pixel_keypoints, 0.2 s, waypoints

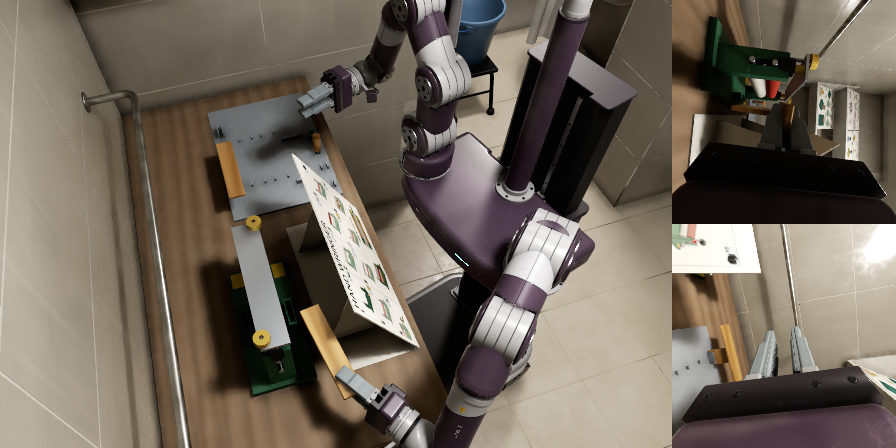R -73 -272 1310, -80 51 -33, -4 -59 -81, 22. L 15 290 1068, -77 -54 33, 7 -59 -80, 12. Base. Camera 1170, -3 -60 -80

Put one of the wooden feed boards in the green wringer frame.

R509292500469334501467314501 L509705565468642579468649569
